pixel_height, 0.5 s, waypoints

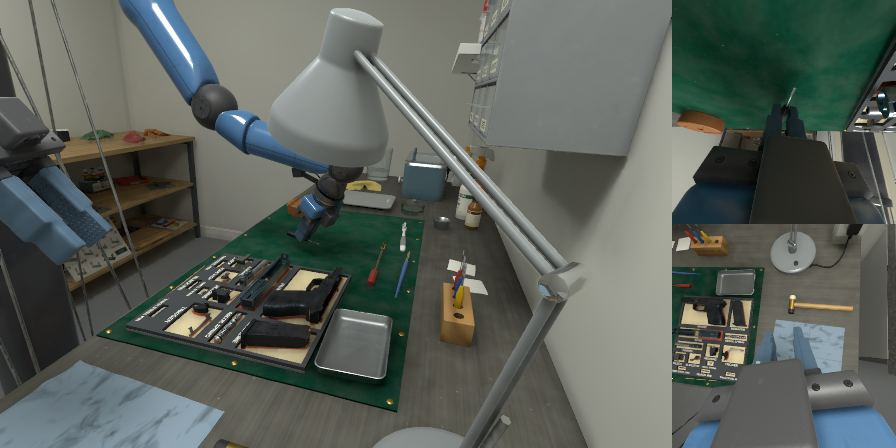R -224 134 303, 64 77 -2, -3 0 -100, 27. L -62 331 827, -40 85 36, -65 1 -76, 11. Base. Camera 374, 2 34 94, 100 -5 0

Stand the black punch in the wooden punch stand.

R076235241 L312214106472486451489 B500500500
